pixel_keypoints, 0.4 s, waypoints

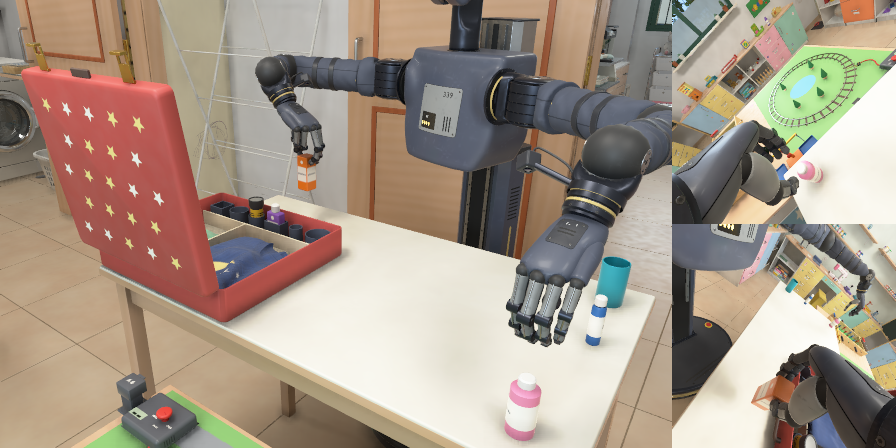R -70 -163 1336, 1 93 38, 73 25 -63, 30, tips 15 23 124, 24 68 126, 6 69 125, -10 41 58, -22 42 52. L 246 120 675, 0 92 38, 75 -26 61, 35, tips 15 -22 124, 21 -72 125, 4 -72 125, -13 -72 121, -28 -74 109. Base. Camera 533, 0 -92 -38

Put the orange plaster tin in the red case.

R406324494405397490414400498t501509499i499495499m500498499r500500501l501499501 L711509500t500500500i500499500m500500500l500501500 B500500500
